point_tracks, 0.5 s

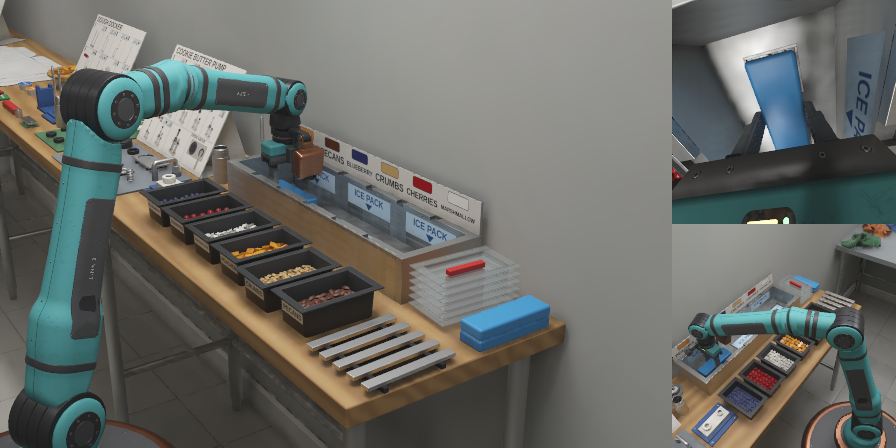R -116 -85 2162, 0 92 38, 83 -21 51, 54. Camera 782, -1 -92 -38
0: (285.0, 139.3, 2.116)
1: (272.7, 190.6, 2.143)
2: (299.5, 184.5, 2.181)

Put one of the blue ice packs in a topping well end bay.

0: (285.1, 143.6, 2.119)
1: (274.8, 194.4, 2.149)
2: (297.9, 189.1, 2.181)
